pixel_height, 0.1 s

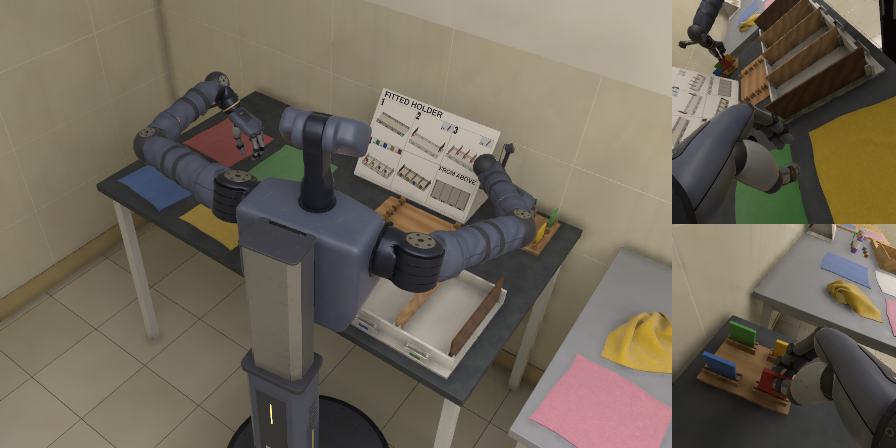R 579 1251 1488, 23 93 30, 80 -1 -60, 0, tips 15 39 125, 24 55 125, 5 54 126, -10 42 57, -22 42 51. L -235 1152 1633, 0 100 0, -88 0 48, 26, tips 15 -27 124, 23 -68 125, 6 -67 125, -10 -40 66, -21 -39 59. Base. Camera 1336, 2 66 75, 100 -2 0

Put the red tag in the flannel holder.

R522209101500500500499t503523490i497491496m501488494r499501499l500501499 L248152184t500500500i500500500m500500500r500500500l500500500 B500500500
